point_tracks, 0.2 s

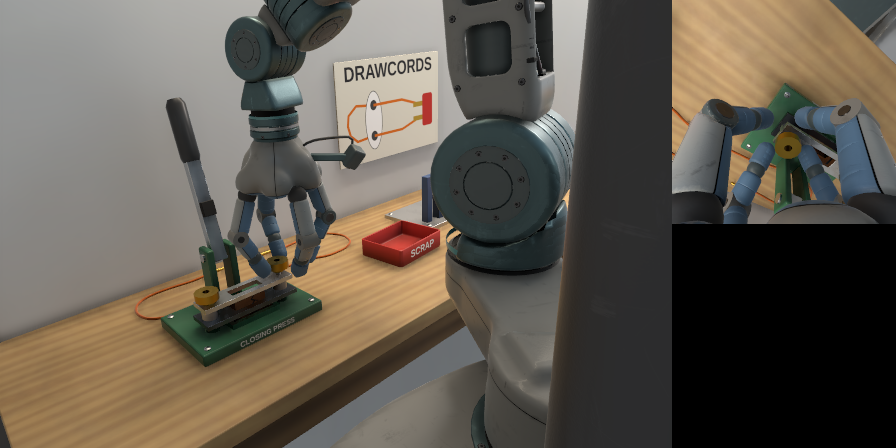R -63 43 664, 6 93 35, -86 23 -46, 45, tips 0 -28 157, 29 0 158, 0 36 159, -28 0 157. Camera 1197, -7 -93 -35
0: (277.9, 167.2, 0.622)
1: (308.7, 249.0, 0.679)
2: (264.8, 261.8, 0.649)
3: (0.000, -0.028, 0.157)
4: (0.029, 0.000, 0.158)
5: (0.000, 0.036, 0.159)
6: (-0.028, 0.000, 0.157)

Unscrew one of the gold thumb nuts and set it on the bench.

0: (260.8, 172.0, 0.606)
1: (291.5, 256.1, 0.661)
2: (251.3, 268.0, 0.635)
4: (0.028, 0.000, 0.157)
5: (0.000, 0.027, 0.156)
6: (-0.027, 0.000, 0.157)
